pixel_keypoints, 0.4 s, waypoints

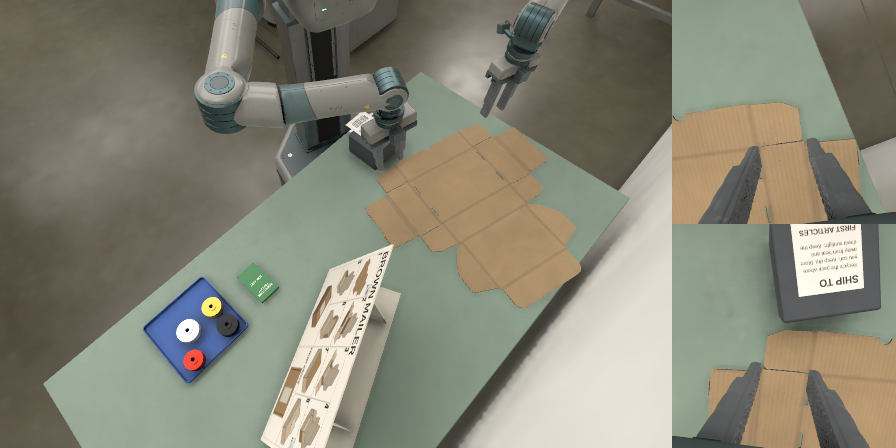R 142 -171 1088, 12 43 89, 86 -49 11, 50. L 445 -328 1157, -3 51 86, 87 -41 27, 50. Base. Camera 1000, -5 -47 -88

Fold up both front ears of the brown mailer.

R552395575541442567561425569 L660312571654350565637364567 B500500500
